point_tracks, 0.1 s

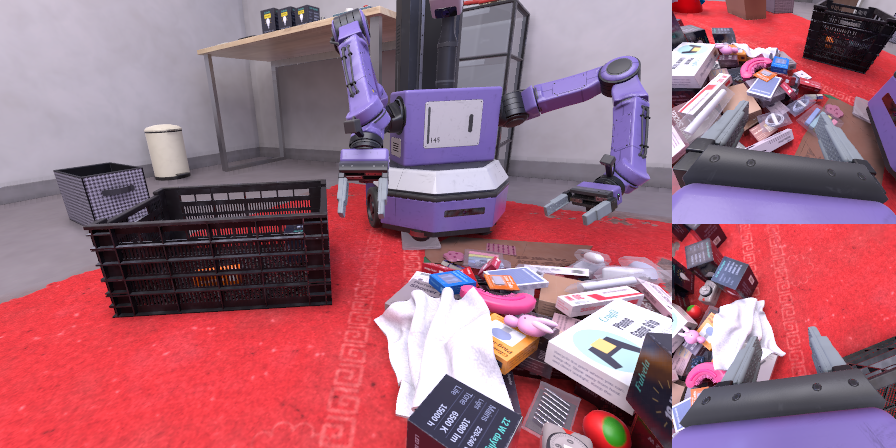R 49 -26 633, -9 95 -29, -98 -3 20, 66. L 592 -27 837, -86 48 -16, -31 -24 92, 94. Camera 461, -4 -94 -34
0: (364.4, 154.1, 0.668)
1: (382.7, 209.9, 0.625)
2: (338.6, 208.8, 0.642)
10: (600.8, 190.6, 0.856)
11: (546.4, 208.1, 0.889)
12: (589.2, 217.7, 0.785)

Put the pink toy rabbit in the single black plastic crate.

0: (389.0, 165.3, 0.648)
1: (417.8, 221.6, 0.609)
2: (371.5, 223.5, 0.610)
10: (600.8, 190.7, 0.856)
11: (546.4, 208.1, 0.889)
12: (589.2, 217.7, 0.785)
